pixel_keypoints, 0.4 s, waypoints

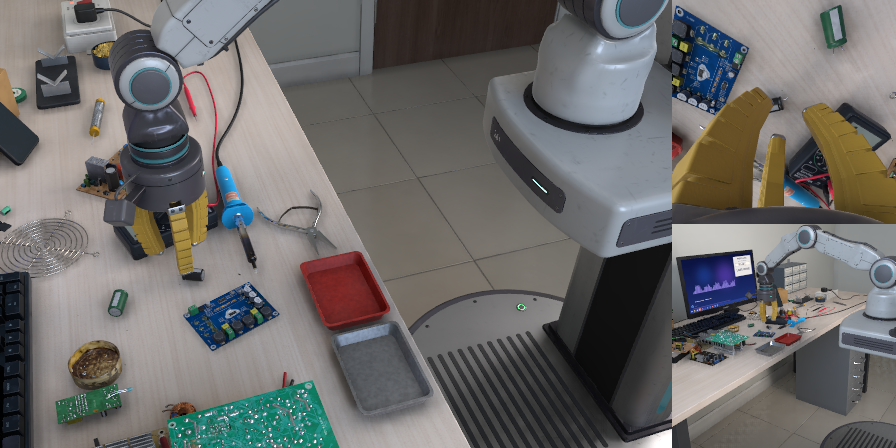R -191 33 889, 0 76 65, -99 -8 9, 35. Camera 645, 0 -76 -65

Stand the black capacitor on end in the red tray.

R329457527363573525323567524
